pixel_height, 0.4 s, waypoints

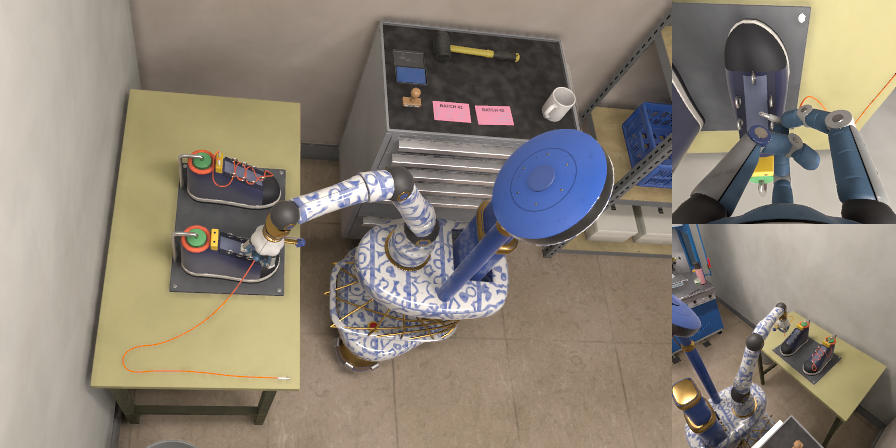R 77 1781 755, -21 98 -5, -45 -14 -88, 13, tips 0 28 101, 8 1 135, -8 1 134. Base. Camera 1962, 15 89 44, 99 -17 0

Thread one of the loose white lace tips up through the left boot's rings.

R256244186489476520487t500501500i490499494m511499493 B500500500
